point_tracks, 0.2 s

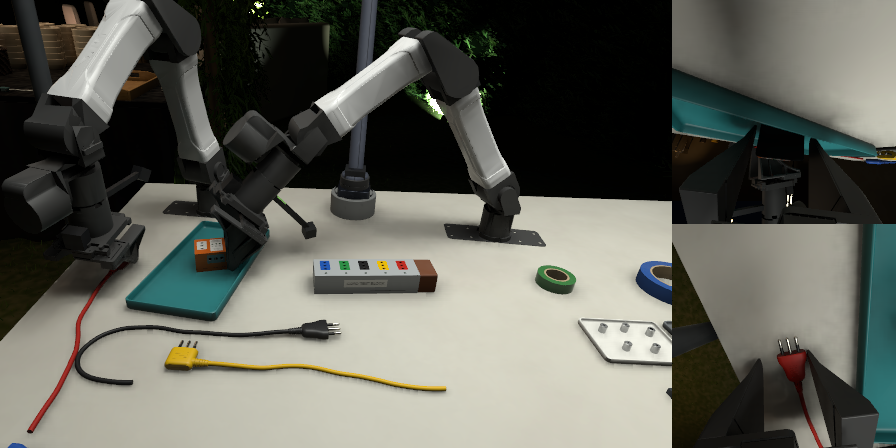R -373 51 763, -11 80 59, 99 15 -2, 57. L -180 53 774, -68 72 13, 27 41 -87, 68. Camera 423, 5 -89 -45
0: (103.1, 194.0, 0.692)
1: (94.6, 249.7, 0.763)
2: (139.0, 256.4, 0.762)
10: (277.6, 203.6, 0.759)
11: (233.4, 266.3, 0.736)
12: (229.7, 242.3, 0.812)

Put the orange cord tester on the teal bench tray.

0: (104.3, 191.2, 0.692)
1: (98.4, 246.8, 0.766)
2: (142.6, 252.7, 0.763)
10: (279.9, 200.4, 0.759)
11: (237.1, 263.7, 0.738)
12: (233.2, 240.1, 0.814)
